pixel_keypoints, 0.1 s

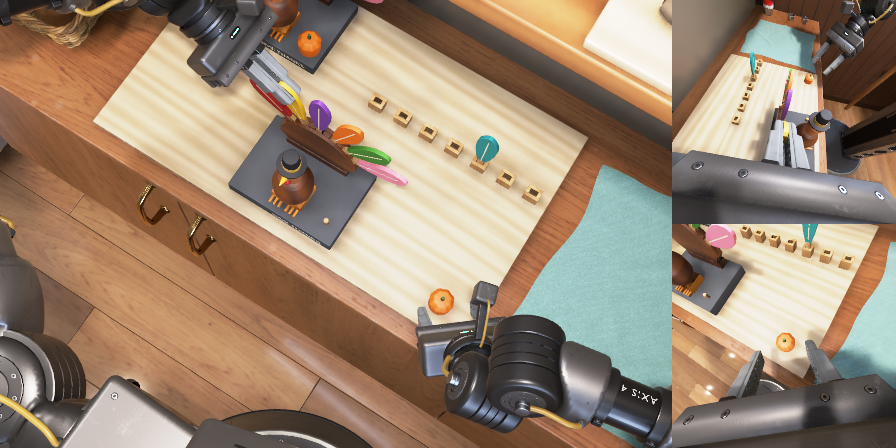R 147 117 1216, -8 -32 94, 99 -12 5, 58. L -62 -168 1187, 66 58 48, -54 81 -24, 5. Camera 1278, 1 -28 -96

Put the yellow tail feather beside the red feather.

R632695500 L384210503448315504456296503
